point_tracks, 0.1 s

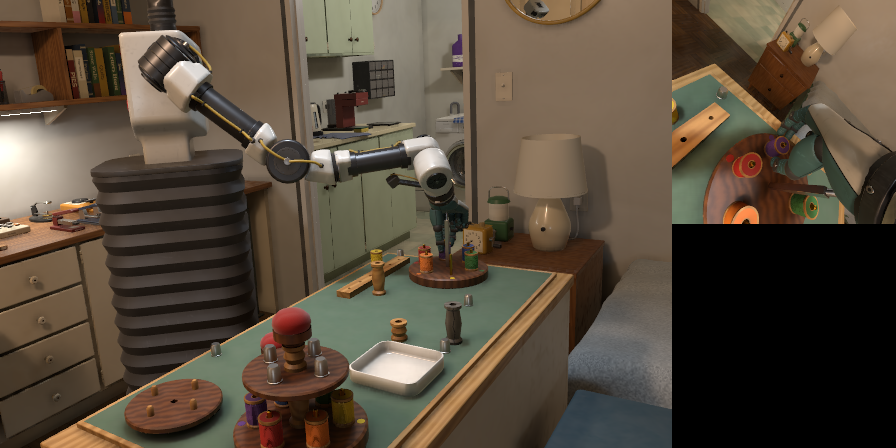R 257 47 1457, 9 97 24, 45 -25 86, 36, tips 15 21 124, 24 72 125, 6 72 125, -10 41 65, -21 40 59. Base. Camera 479, -7 -97 -24
0: (441.3, 193.2, 1.428)
1: (440.0, 246.1, 1.433)
2: (446.9, 239.5, 1.481)
3: (0.015, 0.021, 0.124)
4: (0.024, 0.072, 0.125)
5: (0.006, 0.072, 0.125)
6: (-0.010, 0.041, 0.065)
7: (-0.021, 0.040, 0.059)
base: (0.000, 0.000, 0.000)

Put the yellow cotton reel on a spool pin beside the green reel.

0: (439.4, 185.0, 1.425)
1: (437.9, 238.1, 1.429)
2: (445.2, 231.4, 1.479)
3: (0.015, 0.020, 0.125)
4: (0.024, 0.073, 0.125)
5: (0.006, 0.073, 0.125)
6: (-0.010, 0.040, 0.066)
